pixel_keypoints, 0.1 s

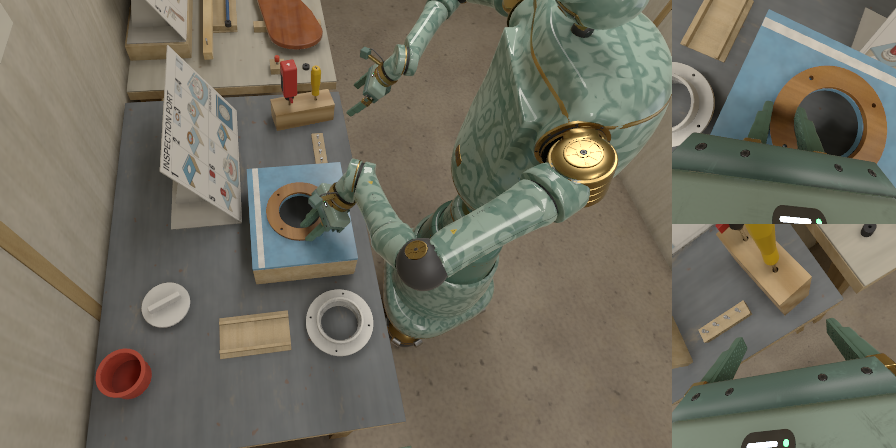R 58 -386 1352, -62 28 73, 20 -84 50, 110. L -69 16 1103, -59 57 58, -33 -82 46, 31. Base. Camera 1091, 7 -49 -87

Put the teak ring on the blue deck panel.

R545281500 L500465501468491505476525497
